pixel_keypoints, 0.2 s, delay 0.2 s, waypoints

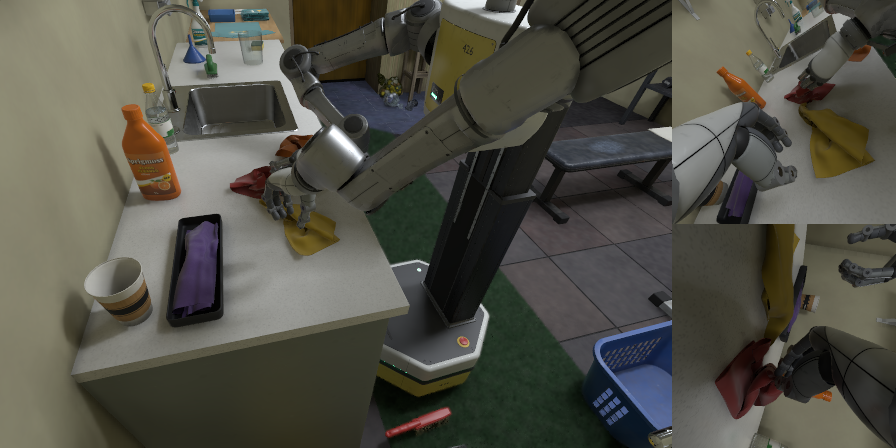R -158 -146 955, -84 9 53, -38 59 -71, 0, tips 18 48 132, 25 61 135, 7 60 134, -11 57 131. L -87 -17 716, -7 72 69, 70 53 -48, 30, tips 15 -27 134, 25 -73 135, 6 -74 135, -11 -74 131. Base. Camera 1505, 3 -75 -66

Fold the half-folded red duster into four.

R480414505447420506443428500t500508497i499491497m500497499r500501500 L456415500464494502451478498t500501500r500500500 B500500500
